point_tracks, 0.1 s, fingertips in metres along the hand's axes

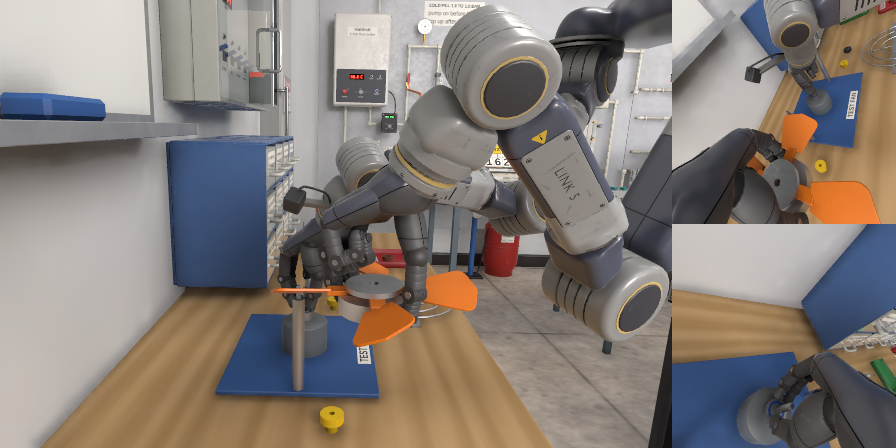R -51 120 728, 0 99 14, -70 -10 70, 18, tips 15 31 124, 23 63 125, 6 64 125, -10 40 60, -21 40 54. L 39 72 457, -2 98 21, 71 16 -69, 63, tips 16 -7 125, 24 -84 125, 6 -85 125, -10 -43 56, -22 -42 51. Base. Camera 359, 2 -98 -21
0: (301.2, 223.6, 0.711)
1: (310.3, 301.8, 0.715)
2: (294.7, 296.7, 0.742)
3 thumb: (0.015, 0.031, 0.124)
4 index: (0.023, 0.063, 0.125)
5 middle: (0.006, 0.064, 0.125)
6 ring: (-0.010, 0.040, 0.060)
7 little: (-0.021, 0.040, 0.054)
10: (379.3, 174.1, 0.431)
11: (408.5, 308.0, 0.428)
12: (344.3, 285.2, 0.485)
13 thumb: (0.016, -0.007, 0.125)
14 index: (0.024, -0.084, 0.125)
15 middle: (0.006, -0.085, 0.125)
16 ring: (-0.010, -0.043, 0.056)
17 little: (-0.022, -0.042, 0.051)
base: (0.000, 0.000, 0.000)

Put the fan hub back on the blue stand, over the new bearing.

0: (301.7, 203.6, 0.706)
1: (316.8, 283.9, 0.701)
2: (290.1, 276.7, 0.745)
3 thumb: (0.015, 0.018, 0.124)
4 index: (0.024, 0.075, 0.125)
5 middle: (0.007, 0.075, 0.125)
6 ring: (-0.010, 0.041, 0.062)
7 little: (-0.022, 0.039, 0.059)
10: (378.2, 171.6, 0.436)
11: (400.5, 301.7, 0.438)
12: (348.7, 283.6, 0.485)
13 thumb: (0.018, -0.037, 0.120)
14 index: (0.022, -0.071, 0.124)
15 middle: (0.006, -0.070, 0.122)
16 ring: (-0.010, -0.044, 0.056)
17 little: (-0.021, -0.041, 0.051)
